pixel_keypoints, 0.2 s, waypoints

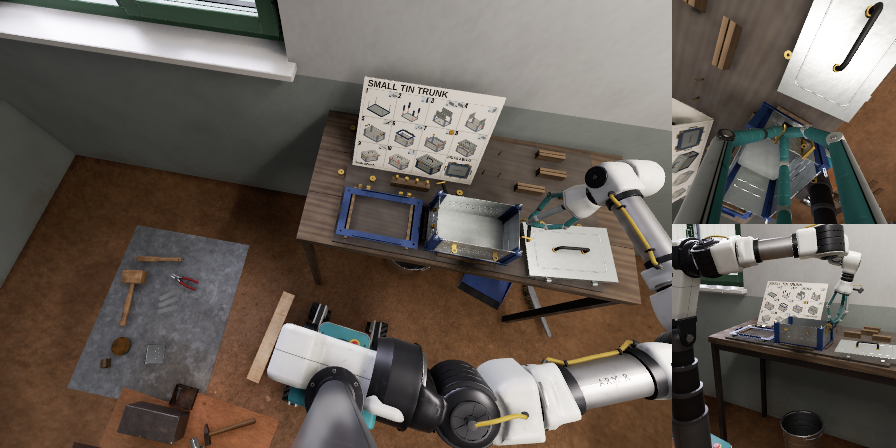R 581 -6 979, -20 31 93, -19 92 -35, 1, tips 0 -9 199, 4 4 199, -5 3 199. Base. Camera 1048, -1 -36 -93

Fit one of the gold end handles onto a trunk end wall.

R727475500692489502692502499t500513496i486490493m516489492
